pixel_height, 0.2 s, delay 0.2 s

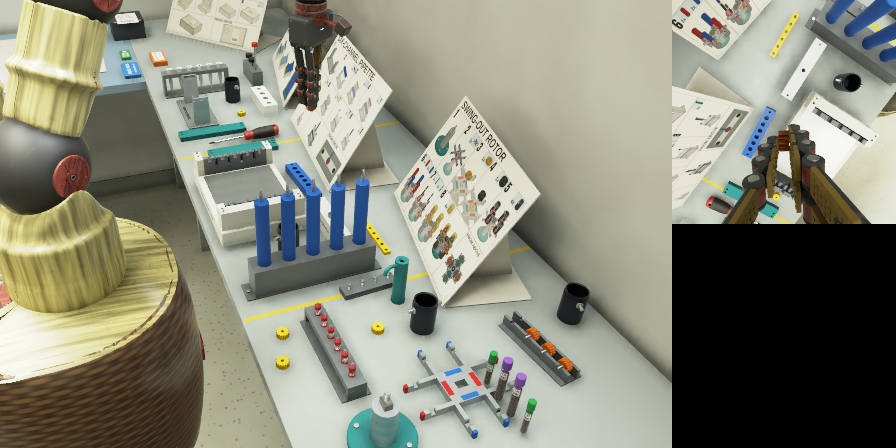R -39 586 1281, 0 100 -1, -55 0 -84, 11. Base. Camera 886, 2 59 81, 100 -3 0

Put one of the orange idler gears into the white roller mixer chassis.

R282102269500473500498 B500500500
